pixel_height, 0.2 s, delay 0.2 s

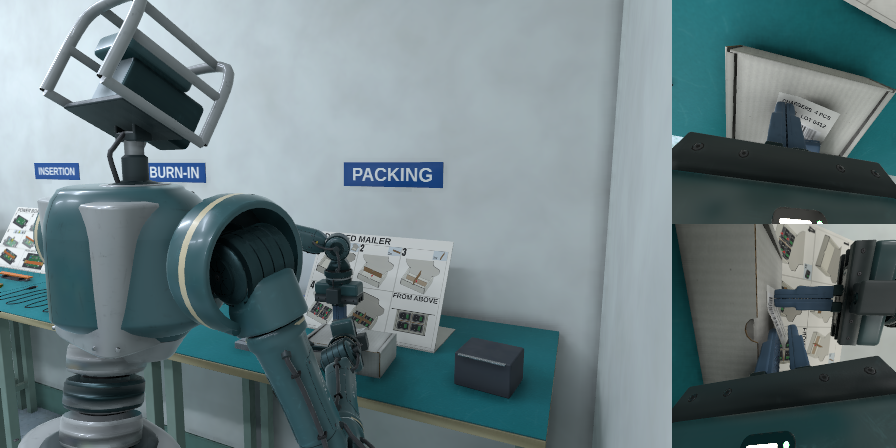R 37 414 1091, 15 13 98, -22 -96 16, 12. L 8 420 1141, 3 100 -1, 92 -3 -39, 0. Base. Camera 493, 0 14 99, 100 1 0

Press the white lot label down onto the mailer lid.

R349335089 L340329072500500501505 B500500500
